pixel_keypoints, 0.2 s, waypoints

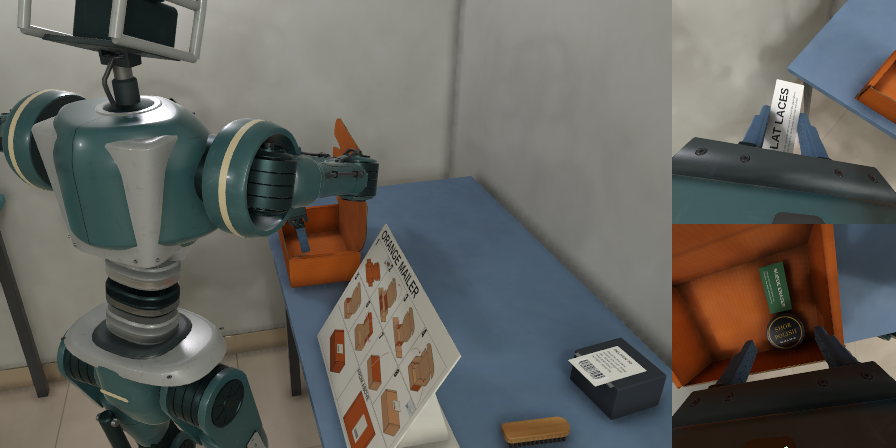R -84 36 1587, 18 85 50, 17 47 -87, 81. L -375 -160 1717, 32 32 89, 66 60 -46, 38. Base. Camera 1649, -2 -88 -47

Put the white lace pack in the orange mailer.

R455444485464496482468520490 L338383500367419501358403499 B500500500
